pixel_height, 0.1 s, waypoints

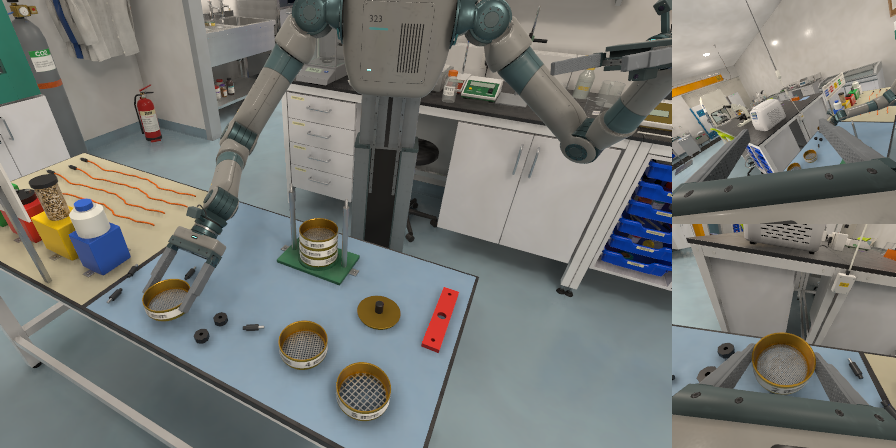R -382 659 634, -38 53 -75, -89 0 46, 104. L 463 155 734, -93 8 -37, -34 27 90, 128. Base. Camera 712, 1 57 82, 100 -2 0

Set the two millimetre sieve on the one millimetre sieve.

R185274119500500500490 L589065557500500500500 B500500500
